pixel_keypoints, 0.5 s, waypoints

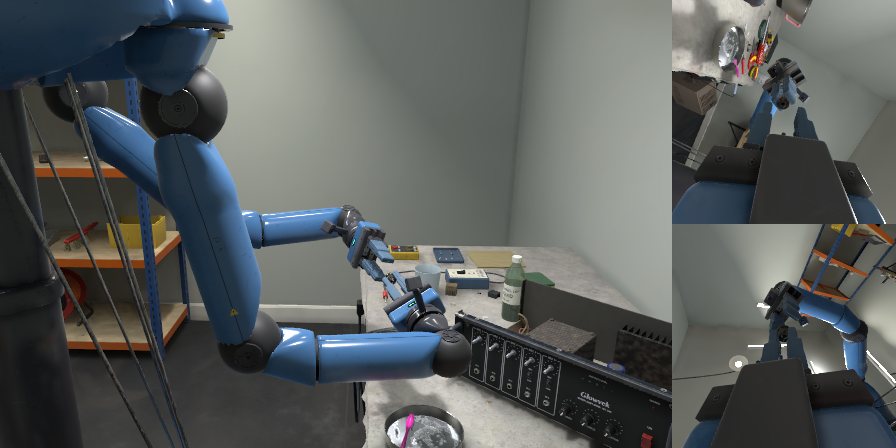R 113 115 1082, -31 -43 85, -85 53 -4, 13. L 96 90 1132, 31 43 -85, 30 -89 -34, 34. Base. Camera 1393, 0 -96 -28

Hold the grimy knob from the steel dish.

R583637500560582500552590500 L529532484 B500500500
